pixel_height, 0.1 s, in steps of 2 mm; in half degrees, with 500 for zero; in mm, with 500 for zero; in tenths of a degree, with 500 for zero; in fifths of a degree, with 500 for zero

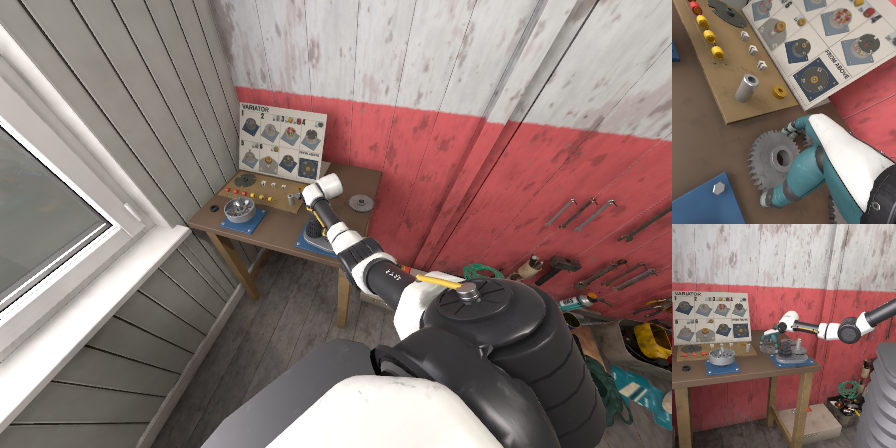R -61 656 670, 0 100 3, -29 -3 96, 91, tips 16 -9 123, 24 97 126, 6 97 126, -10 41 57, -22 41 52. Base. Head -36 48. Camera 1490, 1 75 66, 100 -1 0

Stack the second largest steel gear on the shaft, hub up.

R319206417498500500485t500514502i499487501m500490500r500500500l500500500 B500500500
